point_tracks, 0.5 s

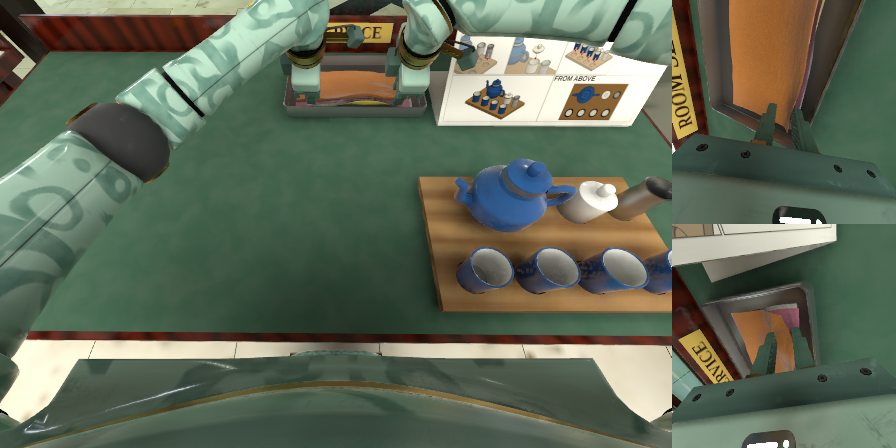R 136 -285 549, 0 4 100, 0 100 -4, 22. L -54 -286 549, -2 4 100, -1 100 -4, 22. Base. Head 0 63. Camera 1220, 0 -45 -89
0: (415.3, 51.6, 0.429)
1: (397.6, 81.9, 0.550)
2: (397.8, 100.8, 0.548)
10: (304.7, 50.7, 0.430)
11: (310.1, 100.2, 0.548)
12: (310.4, 81.3, 0.550)
base: (0.000, 0.000, 0.000)
head: (-0.001, 1.099)

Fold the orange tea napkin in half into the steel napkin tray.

0: (416.1, 46.5, 0.419)
1: (398.2, 78.4, 0.540)
2: (398.3, 97.8, 0.538)
10: (303.6, 46.2, 0.419)
11: (309.8, 97.3, 0.538)
12: (310.1, 77.9, 0.540)
